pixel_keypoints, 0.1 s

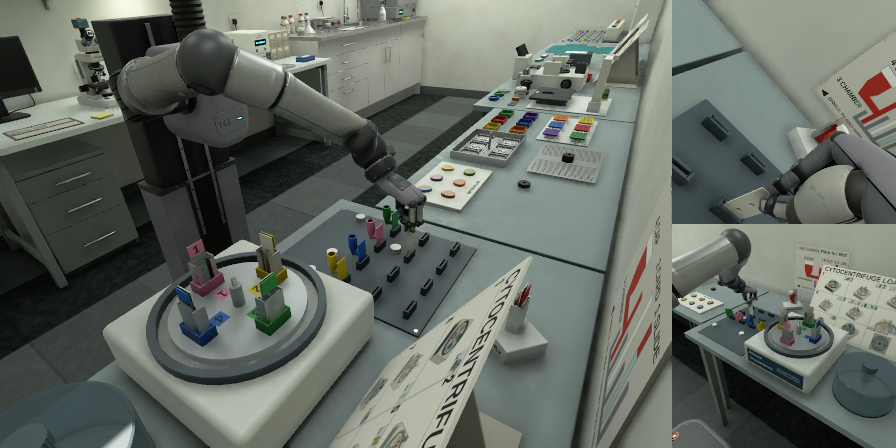R 147 6 761, 12 87 47, 73 24 -64, 0, tips 13 33 105, 14 43 105, 6 37 62, -8 34 55. Base. Camera 489, -5 -85 -52

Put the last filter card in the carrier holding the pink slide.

R571419500t501511497i501494498m500500497r500500497 B500500500
